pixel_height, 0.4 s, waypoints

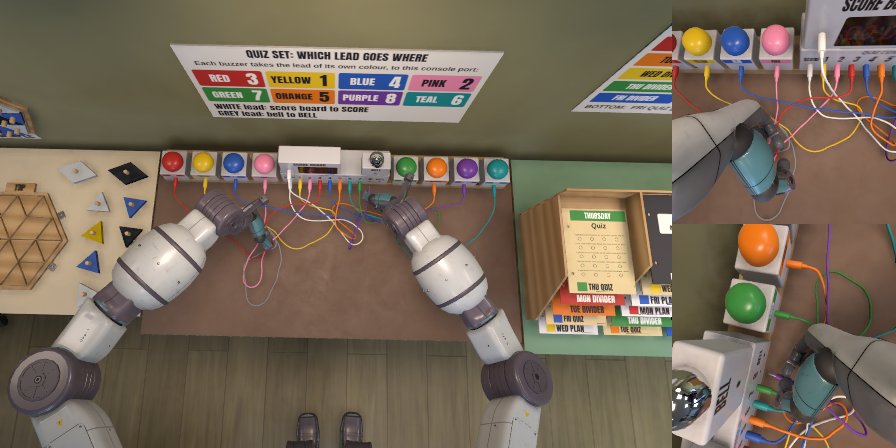R 102 1183 345, -70 56 45, 61 79 -2, 0, tips 25 44 133, 27 68 136, 9 56 78. L -184 1137 203, 44 75 -50, 35 -65 -67, 10, tips 24 -36 133, 26 -80 135, 9 -55 93. Base. Camera 1236, 1 98 22, 100 -1 0

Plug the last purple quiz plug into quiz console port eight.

R367196053500500500500t501509495i502491494m500500499 L268239099500500500501t500501500i499500501m500500500
